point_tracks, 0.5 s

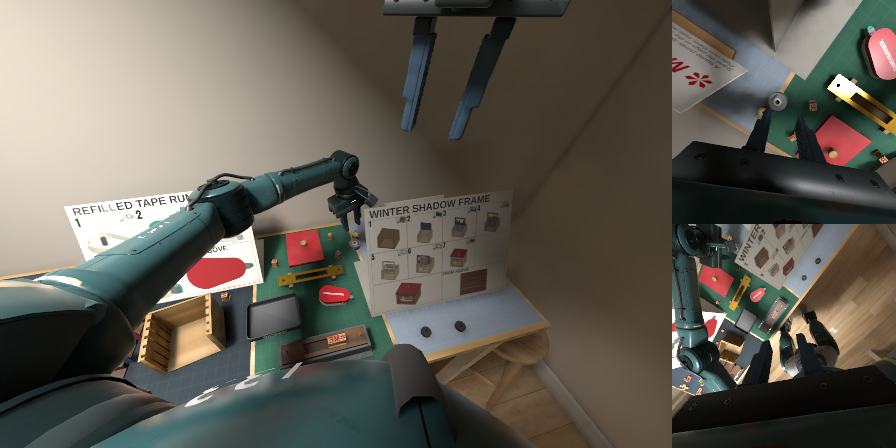R 94 -100 215, 0 73 69, 89 32 -33, 34. L 49 0 702, 15 71 69, -84 46 -29, 33. Base. Head 15 43. Camera 609, 0 -73 -68
0: (494.8, -93.0, 0.133)
1: (405.2, 114.4, 0.224)
2: (463.8, 123.7, 0.206)
10: (346.6, 192.4, 0.619)
11: (343.8, 227.0, 0.695)
12: (357.7, 219.1, 0.710)
base: (0.000, 0.000, 0.000)
head: (0.270, 0.751)

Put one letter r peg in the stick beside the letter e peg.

0: (494.1, -93.0, 0.133)
1: (404.8, 114.4, 0.224)
2: (463.3, 123.7, 0.206)
10: (348.2, 194.1, 0.621)
11: (345.0, 228.1, 0.698)
12: (359.0, 220.4, 0.713)
